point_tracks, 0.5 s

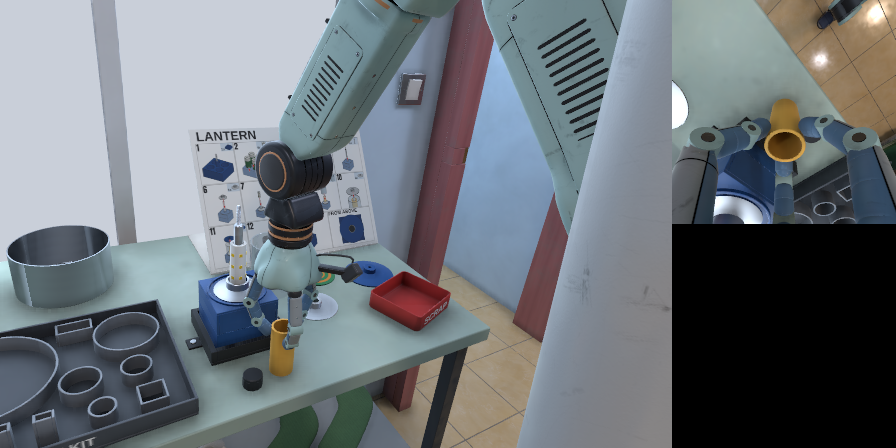R -77 157 671, -10 91 41, -64 26 -73, 32, tips 0 -23 147, 21 12 146, -21 12 146. Camera 503, 10 -91 -41
0: (287.7, 257.6, 0.623)
1: (295.4, 321.3, 0.690)
2: (270.3, 336.1, 0.652)
3: (0.000, -0.023, 0.147)
4: (0.021, 0.012, 0.146)
5: (-0.021, 0.012, 0.146)

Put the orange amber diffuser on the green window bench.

0: (287.6, 260.1, 0.623)
1: (298.3, 321.6, 0.696)
2: (266.7, 340.3, 0.649)
3: (0.000, -0.032, 0.147)
4: (0.028, 0.017, 0.146)
5: (-0.028, 0.016, 0.147)
